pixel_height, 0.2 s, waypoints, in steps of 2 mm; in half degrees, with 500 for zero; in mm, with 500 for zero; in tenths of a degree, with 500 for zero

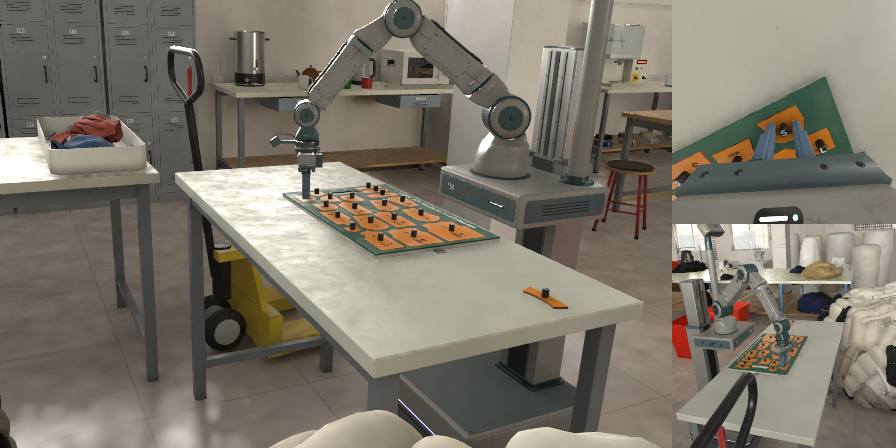R -68 482 1821, 1 100 0, -7 0 100, 24. Base. Camera 1329, 1 30 95, 100 -4 0

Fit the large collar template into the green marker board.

R305188430 B500500500
